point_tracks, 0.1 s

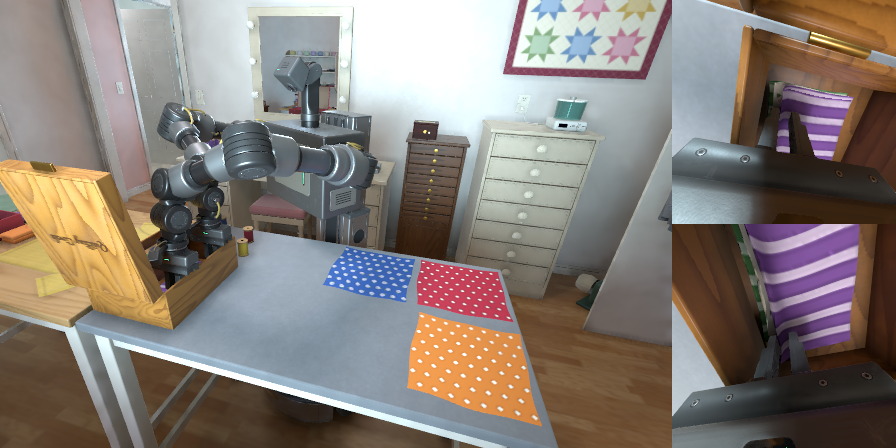R -372 115 1013, -5 92 39, -97 -14 21, 15. L -415 183 862, -7 96 26, -97 -14 22, 15. Base. Camera 590, 3 -91 -42
0: (208.9, 224.6, 0.965)
1: (218.1, 261.6, 1.009)
2: (207.9, 259.7, 1.016)
10: (172.5, 250.1, 0.830)
11: (169.2, 292.5, 0.865)
12: (180.8, 294.9, 0.858)
base: (0.000, 0.000, 0.000)

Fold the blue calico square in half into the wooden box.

0: (208.6, 223.2, 0.964)
1: (217.9, 260.4, 1.007)
2: (207.7, 258.6, 1.014)
10: (172.2, 249.0, 0.829)
11: (168.9, 291.5, 0.864)
12: (180.5, 293.9, 0.856)
